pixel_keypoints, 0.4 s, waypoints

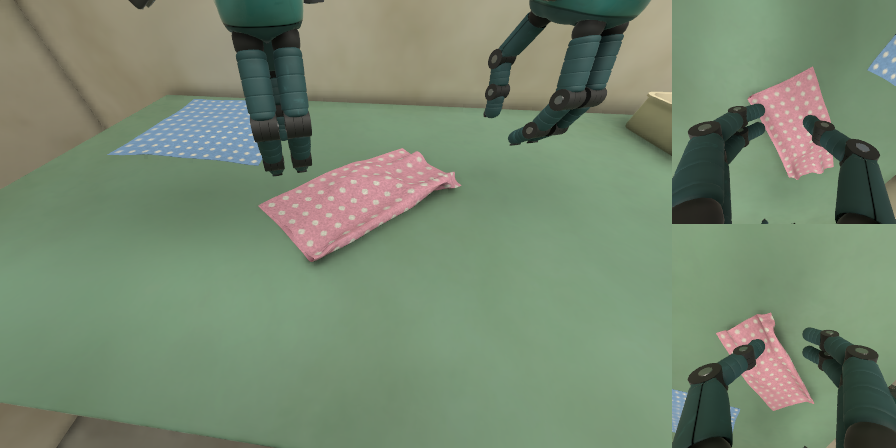R 205 -124 281, -2 64 77, 23 75 -62, 42, tips 0 -30 146, 12 28 147, -12 29 147. L -51 -81 238, -1 65 76, -23 -75 63, 42, tips 0 30 146, 12 -29 147, -12 -29 146. Base. Head 7 46. Camera 242, 0 -70 -72

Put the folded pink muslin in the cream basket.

R720153441640357459649400430t500500500i500500500m500500500 L447148883474331728456365747t500500500i500499500m500500500 B500500500
